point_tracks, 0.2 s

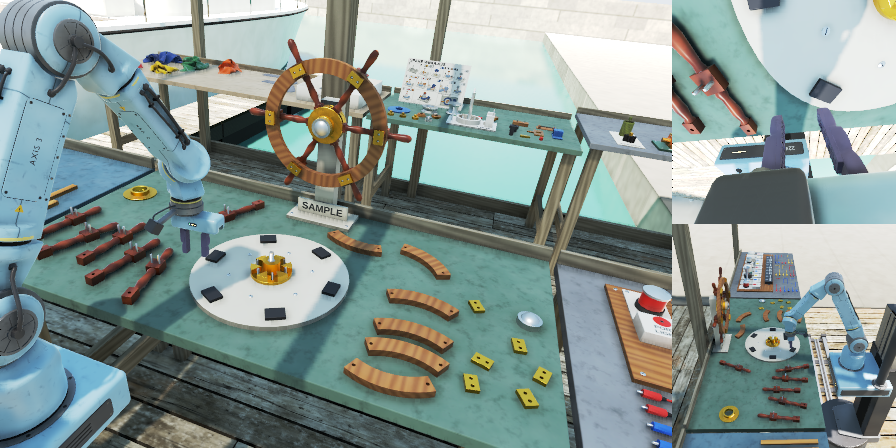R -324 51 992, -9 90 42, 97 18 -17, 34. Base. Camera 651, 8 -87 -48
0: (185.1, 195.6, 0.942)
1: (176.6, 244.0, 0.997)
2: (198.9, 248.5, 0.988)
base: (0.000, 0.000, 0.000)

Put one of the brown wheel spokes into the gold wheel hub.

0: (151.5, 198.6, 0.925)
1: (143.0, 249.0, 0.974)
2: (166.2, 253.1, 0.967)
